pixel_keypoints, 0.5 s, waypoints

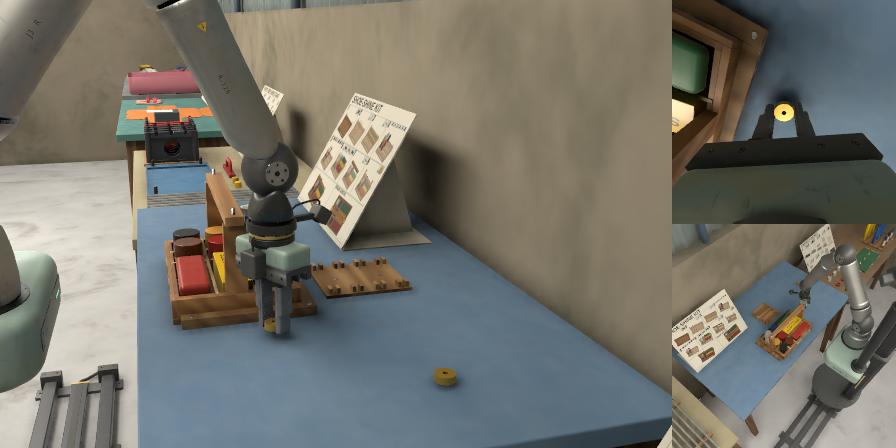R -89 139 1005, 0 96 28, 71 20 -68, 27. Base. Camera 441, 0 -96 -28

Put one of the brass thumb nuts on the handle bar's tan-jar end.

R434407468432530460441535478 B500500500
